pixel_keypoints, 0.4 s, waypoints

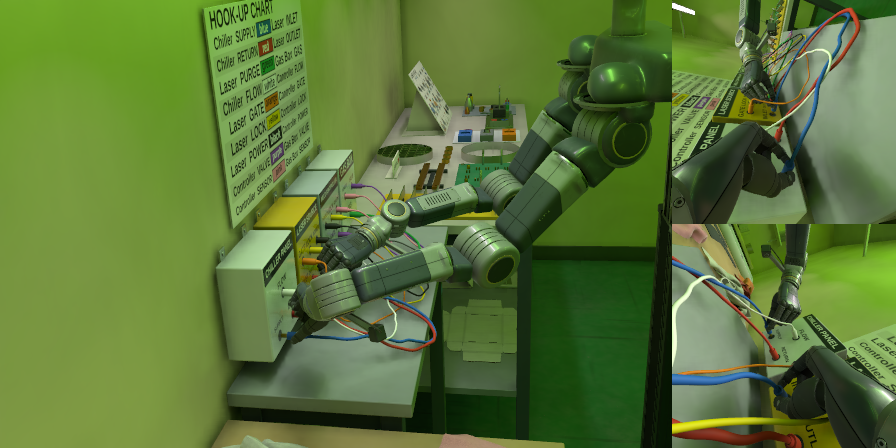R -25 137 1523, -64 76 8, -30 -16 -94, 4, tips 12 33 125, 16 58 126, 7 45 63, -10 43 56, -22 42 51. L -68 205 1340, -52 67 53, -25 47 -85, 3, tips 14 -34 125, 16 -59 126, 7 -45 63, -10 -43 56, -22 -42 51. Base. Camera 730, -8 -94 -34

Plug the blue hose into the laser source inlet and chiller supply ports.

R521531502487594499484594503t504515496i502487495m500500500r500499500l501499500 L494602500459666502461658498t502486496i502514495m500500500r500500500l501501500 B500500501
